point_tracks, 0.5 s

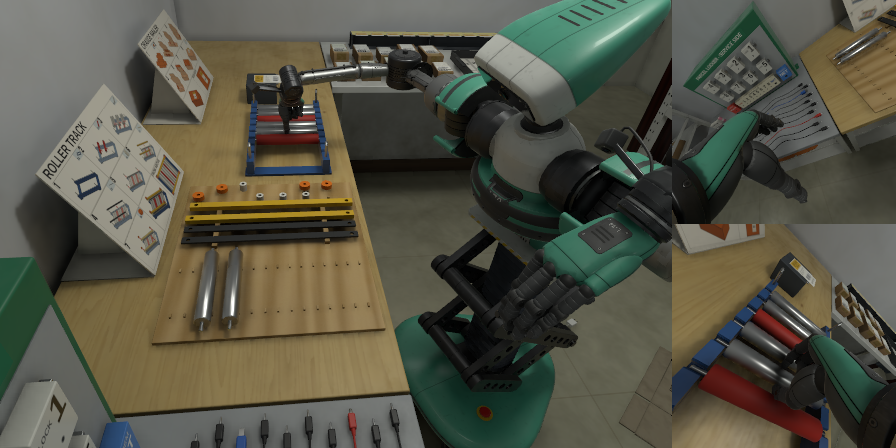R -155 -299 1425, -4 78 62, -10 -62 78, 16, tips 14 27 124, 15 70 125, 6 45 63, -10 43 56, -22 42 50. L 258 99 551, -4 79 62, 96 -14 24, 96, tips 15 12 123, 21 -106 124, 4 -106 125, -13 -107 122, -28 -104 102. Base. Camera 710, 4 -78 -62
0: (284.4, 91.1, 1.350)
1: (285.6, 130.5, 1.411)
2: (285.5, 125.2, 1.439)
3: (0.014, 0.027, 0.124)
4: (0.015, 0.070, 0.125)
5: (0.006, 0.045, 0.063)
6: (-0.010, 0.043, 0.056)
7: (-0.022, 0.042, 0.050)
10: (584.1, 227.0, 0.477)
11: (586.3, 295.4, 0.565)
12: (505.5, 313.3, 0.537)
13: (0.015, 0.012, 0.123)
14: (0.021, -0.106, 0.124)
15: (0.004, -0.106, 0.125)
16: (-0.013, -0.107, 0.122)
17: (-0.028, -0.104, 0.102)
base: (0.000, 0.000, 0.000)

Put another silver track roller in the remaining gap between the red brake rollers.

0: (284.4, 91.1, 1.350)
1: (285.7, 131.0, 1.408)
2: (285.5, 124.9, 1.441)
3: (0.014, 0.021, 0.124)
4: (0.015, 0.072, 0.125)
5: (0.006, 0.044, 0.063)
7: (-0.021, 0.041, 0.051)
10: (583.9, 227.2, 0.477)
11: (586.1, 295.5, 0.565)
12: (505.3, 313.4, 0.537)
